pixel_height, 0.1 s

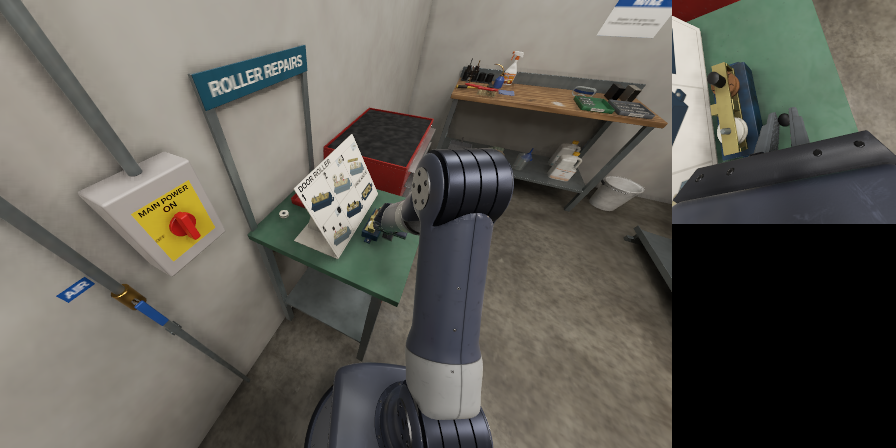R 212 622 563, 28 82 51, 89 -2 -46, 17. Base. Camera 669, 0 72 70, 100 0 0

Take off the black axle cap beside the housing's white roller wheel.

R391234029500500500483 B500500500
